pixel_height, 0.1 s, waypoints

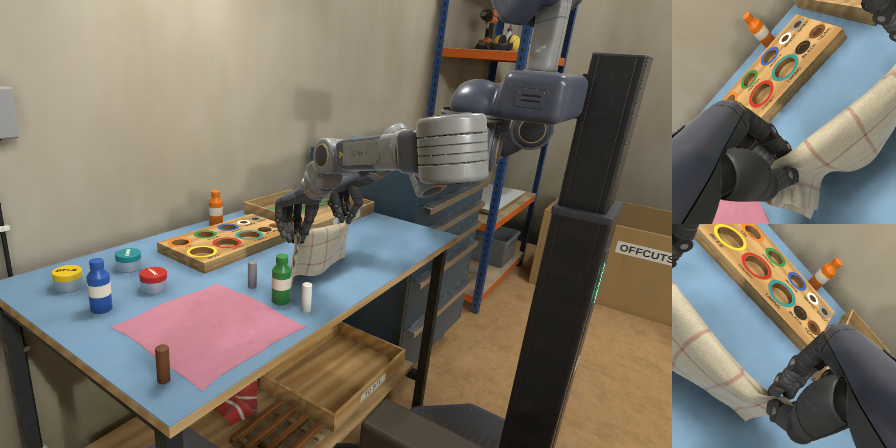R 44 384 1134, -3 100 2, -93 -3 38, 3, tips 15 34 123, 21 47 124, 4 55 124, -12 47 122, -28 49 109. L -54 383 986, -3 100 2, 64 3 -77, 0, tips 15 -43 125, 20 -56 125, 3 -51 126, -12 -47 122, -27 -49 110. Base. Camera 501, 2 33 94, 100 -7 0

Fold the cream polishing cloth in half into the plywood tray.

R344209137501500502497t501509497i499492496m500500500r500500500l500501500 L299226137501500502500t502485494i500508497m501506497r500499500l500500500 B500500500
